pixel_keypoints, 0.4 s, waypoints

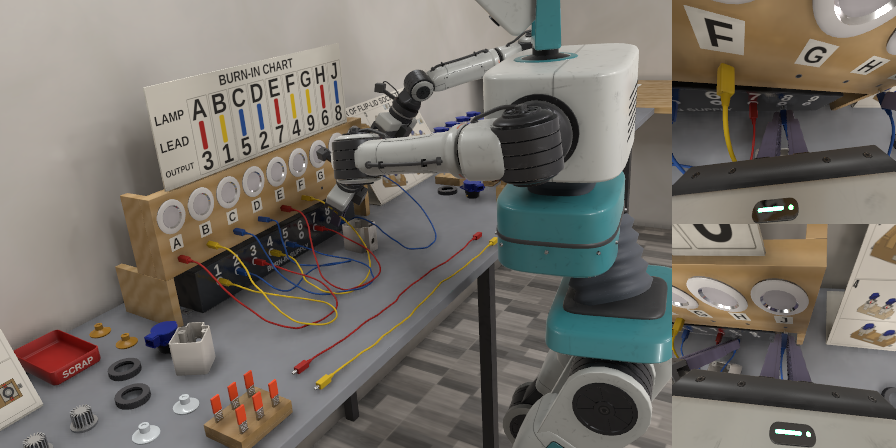R 84 -151 1695, -46 72 52, 60 -18 78, 11. L 4 -15 1618, -16 50 85, 49 -71 51, 11. Base. Camera 1393, -11 -93 -35

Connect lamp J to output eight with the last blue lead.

R548359504523413507528412502 L505450506499485503495493507 B500500500
